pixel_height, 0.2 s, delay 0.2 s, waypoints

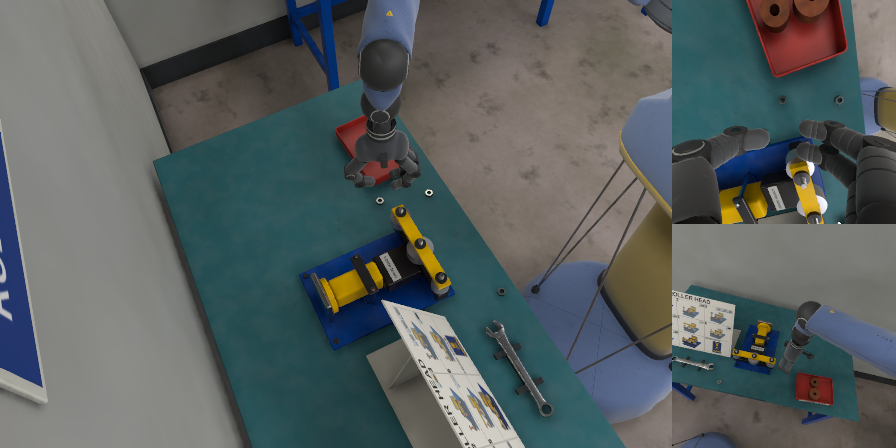R 18 1061 730, 0 100 -1, 100 0 7, 32, tips 0 -28 158, 15 26 160, -15 26 160. Base. Camera 1182, -7 86 51, 100 8 0

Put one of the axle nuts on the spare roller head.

R379188080500518500501t500500500i500500500m500500500 B500500500
